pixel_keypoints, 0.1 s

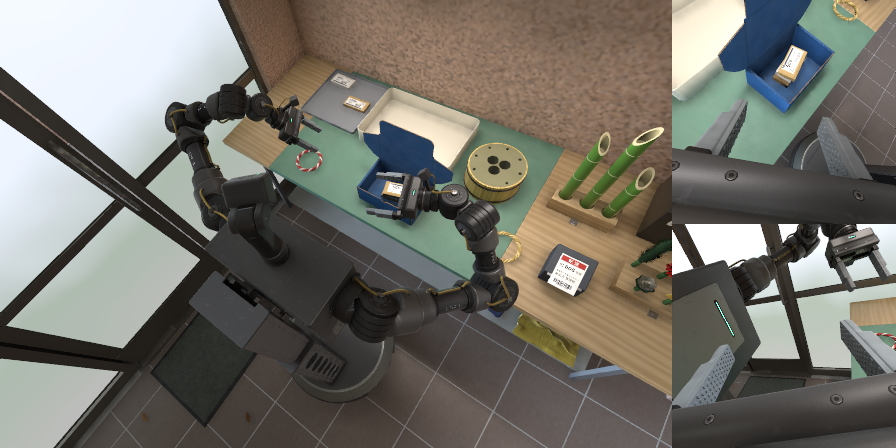R 112 -86 991, -93 -14 33, 28 -86 43, 110. L -67 -282 1174, 81 34 48, -12 89 -43, 74. Base. Camera 1217, -17 -44 -88

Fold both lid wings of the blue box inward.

R582461499533483499544426499 L447346499477389499481356499 B503500524
